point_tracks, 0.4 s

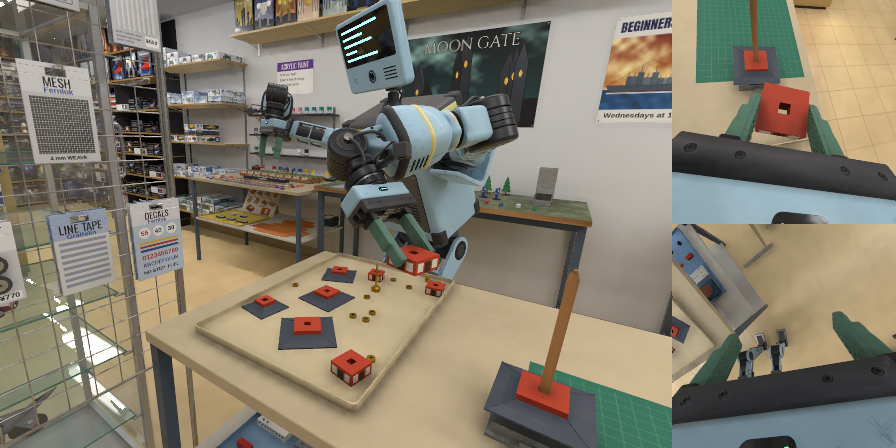R -240 -248 1218, -16 98 14, -58 -21 78, 110. L 113 43 510, 45 79 -42, -79 13 -60, 53. Base. Camera 386, 3 -97 -25
0: (272.5, 119.4, 1.201)
1: (276.1, 154.7, 1.167)
2: (260.3, 152.7, 1.269)
10: (370.6, 191.8, 0.560)
11: (393.9, 256.5, 0.488)
12: (426.0, 247.4, 0.532)
base: (0.000, 0.000, 0.000)

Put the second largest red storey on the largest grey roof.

0: (272.6, 119.4, 1.201)
1: (276.1, 154.7, 1.167)
2: (260.4, 152.7, 1.269)
10: (427.0, 170.5, 0.496)
11: (478.9, 239.0, 0.436)
12: (492.0, 229.3, 0.485)
